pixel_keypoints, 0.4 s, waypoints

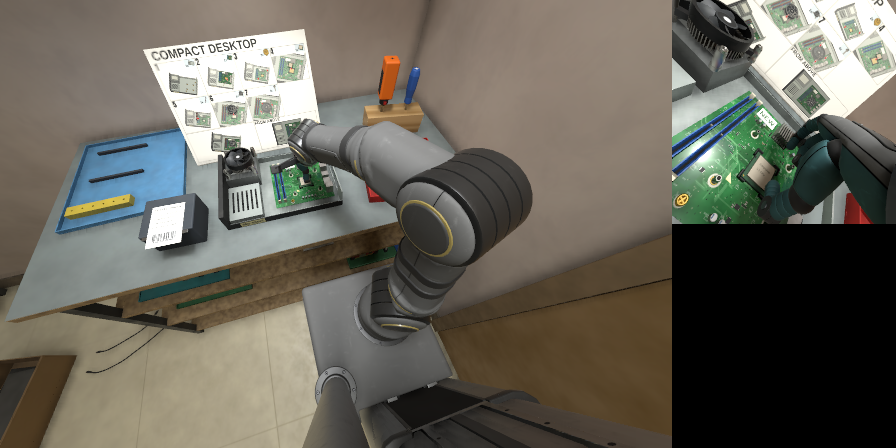R -93 -147 644, 0 52 86, -26 -83 50, 28, tips 13 11 91, 13 67 92, 5 36 62. Base. Camera 534, 0 -50 -86

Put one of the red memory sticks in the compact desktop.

R460362478468427477464407485t500500500i500500500m500500500
